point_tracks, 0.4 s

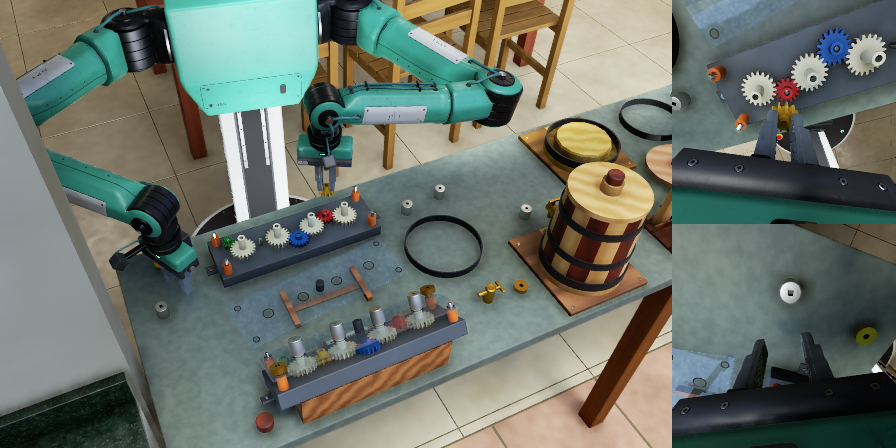R -312 116 1292, 4 67 74, -79 -44 43, 39. L -21 -85 1402, 1 68 73, -100 -5 6, 14. Base. Camera 1092, -1 -68 -73
0: (164.3, 242.2, 1.202)
1: (188.5, 288.3, 1.279)
2: (168.2, 274.2, 1.304)
10: (323.9, 140.6, 1.314)
11: (317.3, 183.1, 1.403)
12: (333.0, 183.8, 1.401)
base: (0.000, 0.000, 0.000)

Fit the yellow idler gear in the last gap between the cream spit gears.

0: (144.8, 257.1, 1.200)
1: (169.9, 302.0, 1.277)
2: (147.0, 290.2, 1.298)
10: (278.8, 153.9, 1.272)
11: (278.3, 197.1, 1.360)
12: (287.5, 198.4, 1.357)
